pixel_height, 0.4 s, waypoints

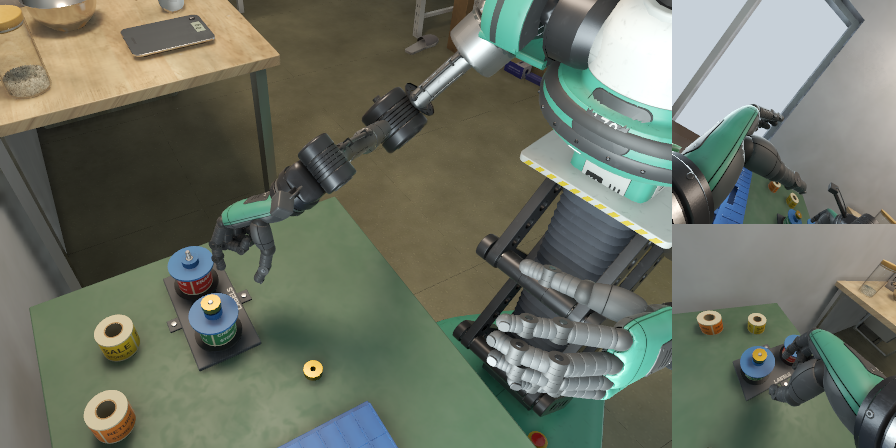R -144 617 517, -16 94 -30, -94 -5 34, 31, tips 15 15 125, 15 79 126, 6 44 74, -10 40 66, -21 39 60. L 162 372 280, -88 2 47, 45 34 82, 96, tips 15 12 123, 21 -106 124, 4 -106 125, -13 -107 122, -28 -104 102. Camera 749, 0 71 70, 100 0 0

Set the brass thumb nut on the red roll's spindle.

R299329092531454490500t501501500i500500500m500500500r500500500l501500499 L521296377
